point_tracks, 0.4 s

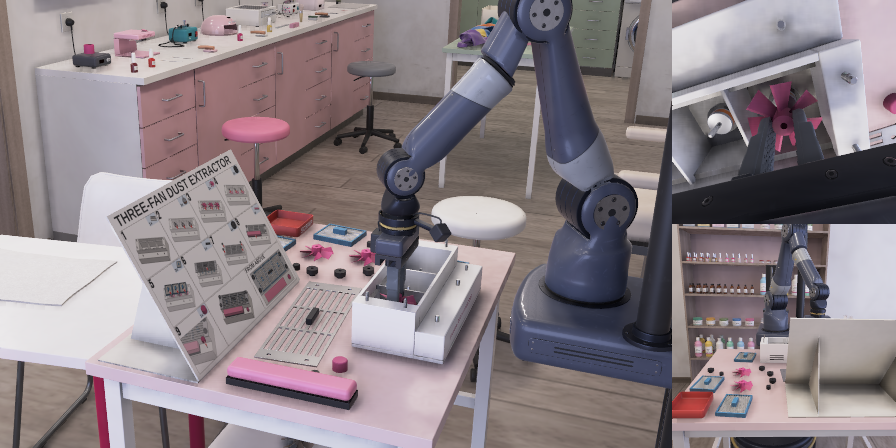R 105 122 1469, -1 93 36, -35 33 -88, 21. Base. Camera 718, 2 -94 -35
0: (397.3, 229.1, 1.426)
1: (398.0, 287.8, 1.487)
2: (391.3, 297.2, 1.451)
base: (0.000, 0.000, 0.000)

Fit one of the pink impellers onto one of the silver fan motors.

0: (397.0, 233.1, 1.429)
1: (396.9, 292.7, 1.486)
2: (391.7, 299.9, 1.458)
